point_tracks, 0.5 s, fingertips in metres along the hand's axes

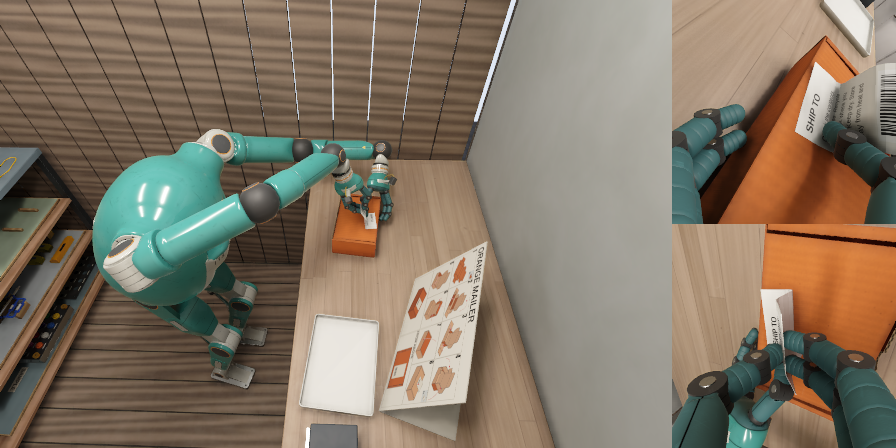R 83 -57 1231, 39 59 71, -92 29 27, 0, tips 0 -8 146, 12 6 147, -12 6 147. L 138 -32 1311, -11 99 -8, -82 -14 -55, 63, tips 0 41 145, 12 -39 147, -12 -39 146. Base. Camera 1030, -1 -66 -75
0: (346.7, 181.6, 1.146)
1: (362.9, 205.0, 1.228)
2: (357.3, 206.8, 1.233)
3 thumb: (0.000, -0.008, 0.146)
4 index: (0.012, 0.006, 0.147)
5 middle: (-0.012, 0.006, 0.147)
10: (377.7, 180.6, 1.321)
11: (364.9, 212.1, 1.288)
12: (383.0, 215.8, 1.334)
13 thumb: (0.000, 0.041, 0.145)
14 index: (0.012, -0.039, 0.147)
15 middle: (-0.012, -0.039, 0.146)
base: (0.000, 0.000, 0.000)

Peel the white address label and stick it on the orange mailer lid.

0: (329.8, 186.8, 1.174)
1: (354.9, 206.4, 1.239)
2: (349.9, 208.9, 1.249)
3 thumb: (0.000, -0.004, 0.143)
4 index: (0.012, 0.002, 0.145)
5 middle: (-0.012, 0.001, 0.145)
10: (377.6, 180.9, 1.323)
11: (366.6, 212.8, 1.294)
12: (381.5, 215.7, 1.332)
13 thumb: (0.000, 0.035, 0.146)
14 index: (0.012, -0.040, 0.147)
15 middle: (-0.012, -0.041, 0.147)
